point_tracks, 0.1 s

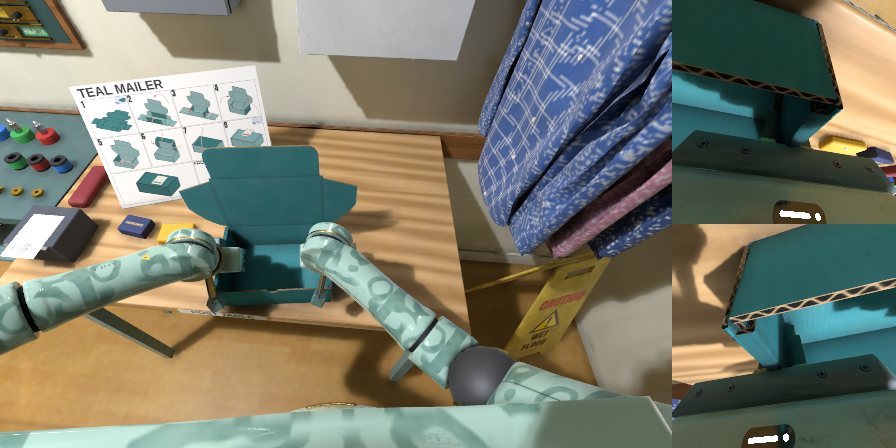R -16 84 720, -1 20 98, -100 3 -1, 10. L -245 92 714, -2 19 98, -100 4 -3, 9. Base. Camera 1457, 0 -58 -81
0: (327.3, 253.9, 0.602)
1: (334.5, 258.8, 0.720)
2: (321.8, 259.2, 0.720)
10: (208.9, 258.9, 0.597)
11: (222.1, 263.2, 0.714)
12: (235.0, 262.7, 0.715)
base: (0.000, 0.000, 0.000)

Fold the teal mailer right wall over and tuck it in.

0: (327.2, 254.3, 0.602)
1: (339.0, 258.2, 0.721)
2: (317.2, 258.8, 0.720)
10: (209.0, 259.6, 0.597)
11: (217.6, 263.1, 0.715)
12: (239.7, 262.2, 0.716)
